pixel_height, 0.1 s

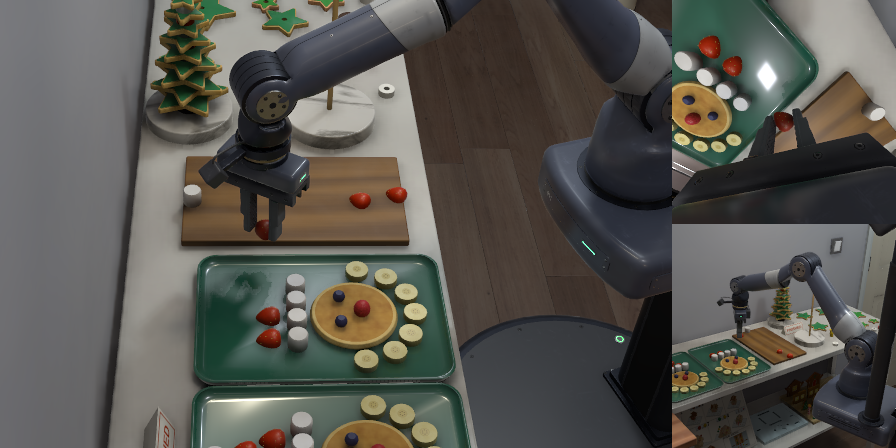R -44 1007 1091, 0 100 0, -89 0 45, 27. Base. Camera 1081, 4 68 74, 100 -5 0

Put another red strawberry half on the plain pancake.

R262231074500538500499
